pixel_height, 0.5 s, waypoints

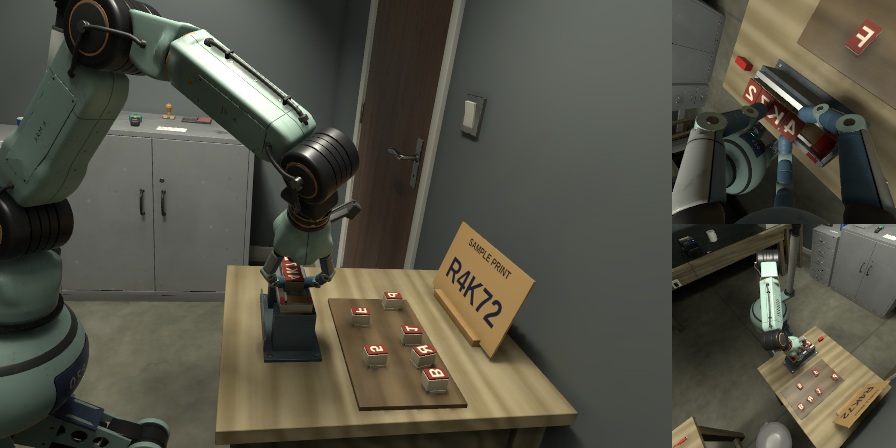R -28 349 688, -10 85 52, 16 52 -84, 40, tips 0 -31 147, 22 15 146, -22 15 145. Base. Camera 458, 4 35 94, 99 -12 0

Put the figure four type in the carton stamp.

R293270109500500500506t500497500i502504499m500505499
